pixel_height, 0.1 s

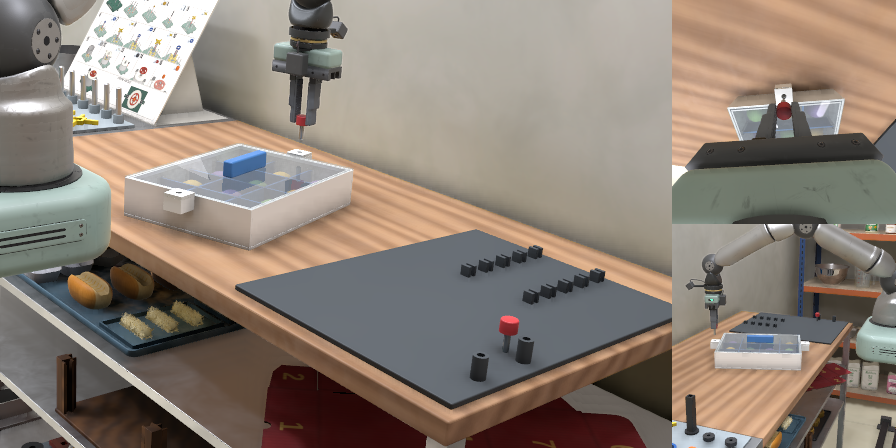R -26 370 1711, 0 100 0, 87 0 -49, 20. Base. Camera 499, 3 31 95, 100 -8 0

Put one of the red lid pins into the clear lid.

R302121121500500500480 B500500500
